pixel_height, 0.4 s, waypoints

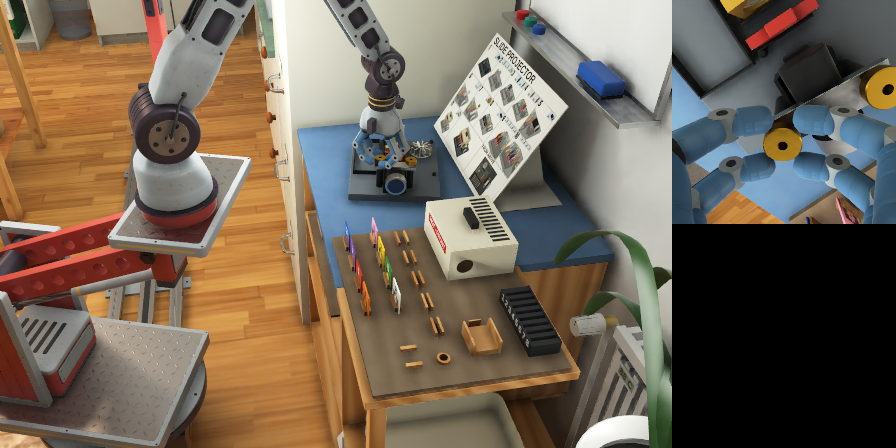R 95 835 1327, 1 100 1, 83 0 -55, 12, tips 19 -14 131, 18 14 130, -18 14 131, -18 -14 131. Base. Camera 924, -1 61 79, 100 1 0

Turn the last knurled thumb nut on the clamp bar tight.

R379162089500395500499t500500500i500499500m500500500r500501500 B500500500
